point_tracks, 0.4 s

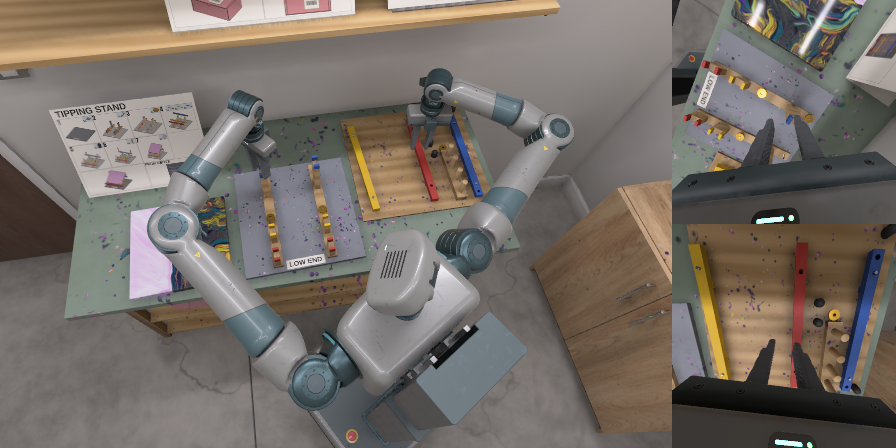R 275 -261 1384, -3 47 88, 100 -3 4, 33. L -222 -159 1236, -2 46 89, -76 -58 28, 37. Base. Camera 1228, 1 -46 -89
0: (426.2, 118.9, 1.278)
1: (410.4, 144.1, 1.383)
2: (426.1, 143.8, 1.385)
10: (253.6, 143.6, 1.130)
11: (253.1, 163.9, 1.244)
12: (266.7, 174.3, 1.228)
base: (0.000, 0.000, 0.000)

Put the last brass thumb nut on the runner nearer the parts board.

0: (452.0, 109.5, 1.327)
1: (435.4, 135.1, 1.431)
2: (450.2, 133.4, 1.435)
10: (256.8, 159.3, 1.135)
11: (253.2, 183.8, 1.240)
12: (272.4, 183.4, 1.242)
